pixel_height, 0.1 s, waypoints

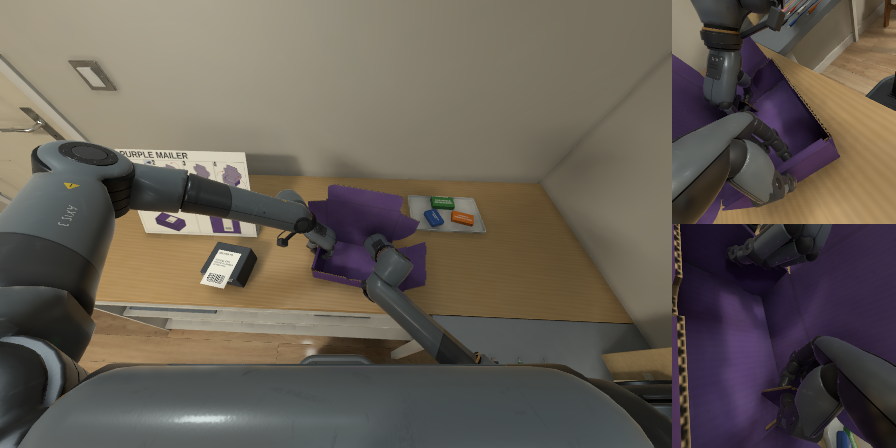R 141 679 351, 32 93 19, -43 -4 90, 0, tips 14 37 108, 24 50 109, 6 45 63, -14 43 56. L -52 659 345, -17 99 3, -97 -17 16, 3, tips 15 -33 123, 25 -60 123, 6 -45 64, -13 -42 57. Base. Head 0 55. Camera 711, 0 82 57, 100 0 0

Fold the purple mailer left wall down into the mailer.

R377254029500500500501t504513494i499488491m500500501r500500500 L319252052500501500498t506468485i498527486m500500500r500500500 B500500500 E497499
